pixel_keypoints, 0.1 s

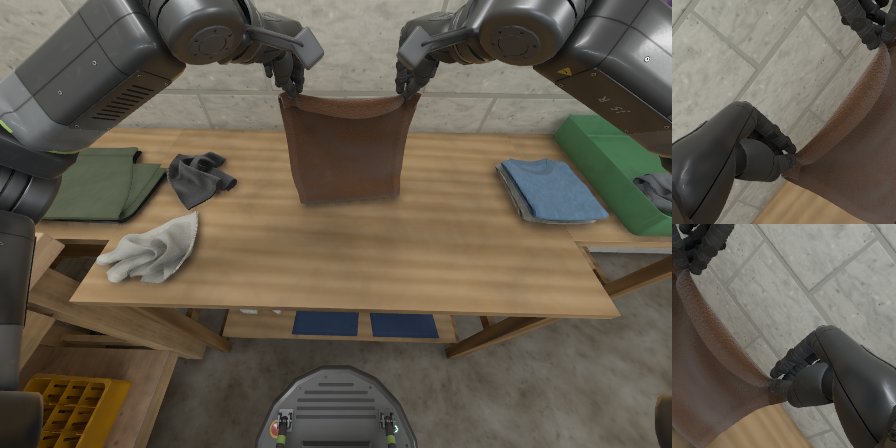R 121 -232 420, 0 23 97, -37 -91 21, 0, tips 16 38 125, 23 52 126, 4 50 126, -13 47 122, -28 49 109. L -73 -233 422, 0 23 97, -38 90 -21, 0, tips 16 -40 125, 22 -54 127, 3 -50 125, -12 -47 122, -28 -49 109. Base. Head 0 46. Camera 1272, 0 -59 -81

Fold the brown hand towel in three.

R595220522571332511566318513t503532485i496481491m501491495r500500500l500501500 L441220521454331510459318512t503471485i498521491m502507496r500500500l500500500 B500500500 E499500
